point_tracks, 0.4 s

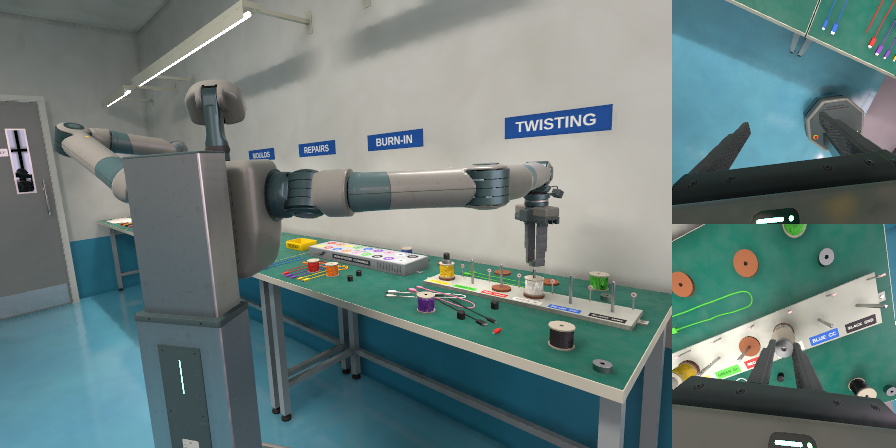R 598 109 1159, 6 99 16, 21 14 -97, 31. L -610 -35 1555, 6 99 16, 95 -1 -31, 128. Base. Camera 456, -6 -99 -16
0: (534.9, 219.9, 1.140)
1: (528.2, 257.4, 1.184)
2: (540.3, 261.3, 1.135)
10: (179.8, 184.6, 1.536)
11: (199.0, 214.0, 1.532)
12: (168.6, 214.7, 1.578)
base: (0.000, 0.000, 0.000)

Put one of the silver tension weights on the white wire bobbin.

0: (534.0, 219.7, 1.143)
1: (530.9, 258.3, 1.171)
2: (535.6, 259.8, 1.152)
